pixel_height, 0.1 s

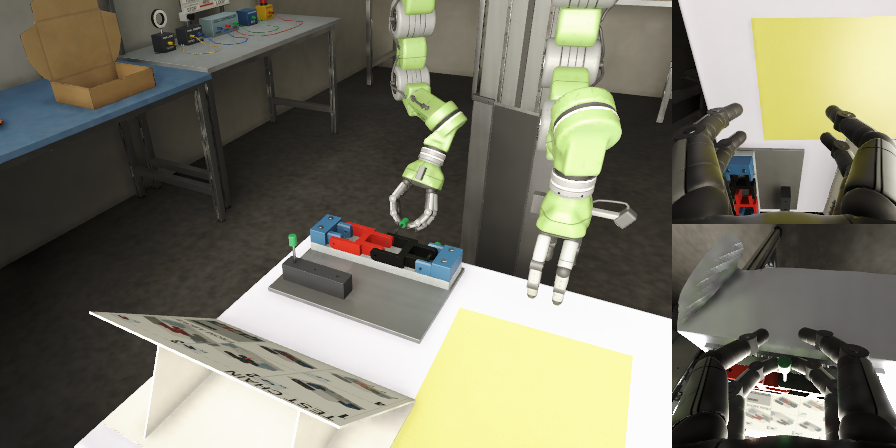R 140 665 1095, -38 84 -38, 86 17 -48, 32, tips 18 -24 147, 18 24 147, -18 13 144, -18 -13 143. L 323 524 691, 0 100 0, -50 0 -87, 92, tips 18 54 147, 18 -54 146, -18 -54 146, -18 54 147. Base. Camera 701, -2 52 85, 100 4 0

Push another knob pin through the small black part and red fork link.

R402225037500500500501t500501500i500501500m500483492r500515493 L552273176500500500501t500500500i500499501m500499501r500500500 B500500500
